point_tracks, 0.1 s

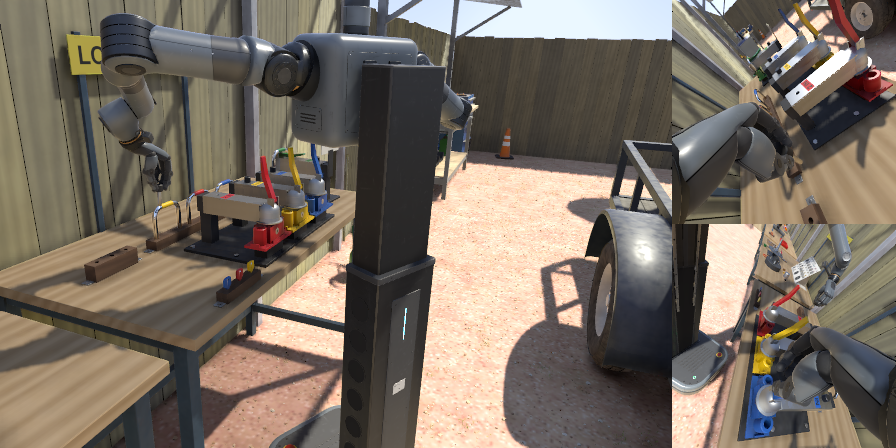R 4 -278 1663, -4 94 33, -72 20 -66, 14, tips 17 31 123, 25 62 124, 6 62 125, -14 62 121. L -488 -105 1340, -3 95 32, -37 29 -88, 12, tips 15 -34 123, 25 -61 125, 6 -64 125, -13 -56 121. Base. Camera 1437, 3 -94 -33
0: (337.7, 105.5, 1.623)
1: (339.8, 141.0, 1.674)
2: (332.6, 141.9, 1.651)
3: (0.017, 0.031, 0.123)
4: (0.025, 0.062, 0.124)
5: (0.006, 0.062, 0.125)
6: (-0.014, 0.062, 0.121)
10: (154.0, 141.2, 1.302)
11: (153.7, 186.1, 1.326)
12: (161.7, 183.6, 1.354)
13: (0.015, -0.034, 0.123)
14: (0.025, -0.061, 0.125)
15: (0.006, -0.064, 0.125)
16: (-0.013, -0.056, 0.121)
base: (0.000, 0.000, 0.000)

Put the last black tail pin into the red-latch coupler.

0: (337.7, 105.5, 1.624)
1: (339.8, 141.0, 1.674)
2: (332.7, 141.9, 1.652)
4: (0.024, 0.062, 0.124)
5: (0.006, 0.062, 0.124)
6: (-0.014, 0.063, 0.121)
10: (174.0, 132.6, 1.335)
11: (174.9, 176.1, 1.365)
12: (179.6, 174.6, 1.383)
13: (0.021, -0.062, 0.110)
14: (0.023, -0.044, 0.117)
15: (0.006, -0.051, 0.120)
